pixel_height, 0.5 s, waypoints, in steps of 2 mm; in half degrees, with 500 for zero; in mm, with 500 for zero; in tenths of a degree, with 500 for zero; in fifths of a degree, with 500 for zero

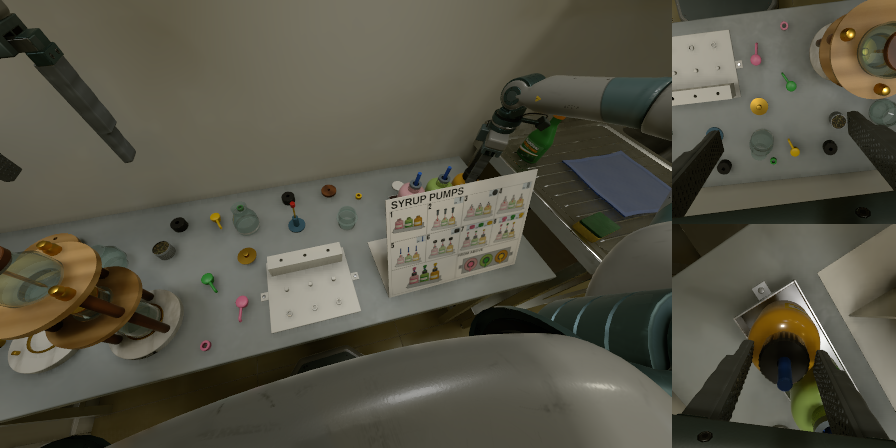R 448 545 581, 0 100 0, -44 0 -90, 62. L -354 207 247, 0 100 0, -97 0 -26, 128. Base. Head -15 55. Camera 1488, 0 82 57, 100 0 0

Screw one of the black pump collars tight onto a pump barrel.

R471172471500360500500 L065158640 B500500500 E500500
